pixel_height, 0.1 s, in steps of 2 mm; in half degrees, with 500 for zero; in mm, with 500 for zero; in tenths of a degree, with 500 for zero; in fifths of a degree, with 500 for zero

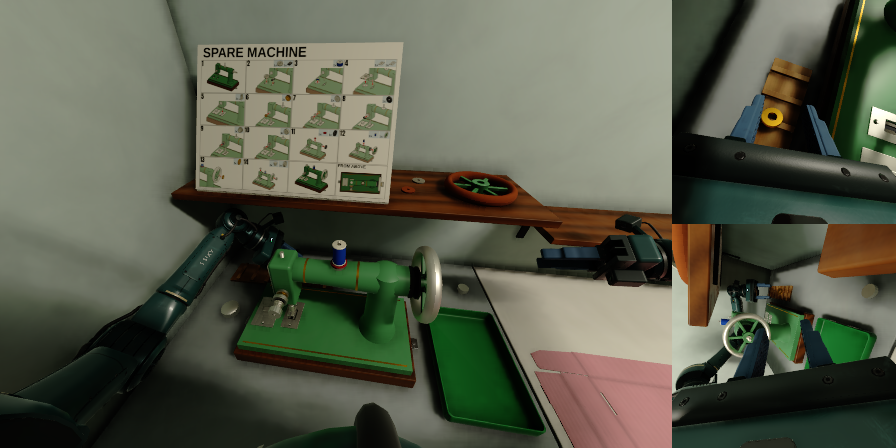R 425 316 330, -85 36 39, 49 80 34, 39. L -115 468 469, 69 72 5, 1 6 -100, 46. Base. Head 8 35. Camera 1347, 0 57 82, 100 0 0

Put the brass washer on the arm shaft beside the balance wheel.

R546258515500500500500 L296263434497510514500 B500500500 E501500
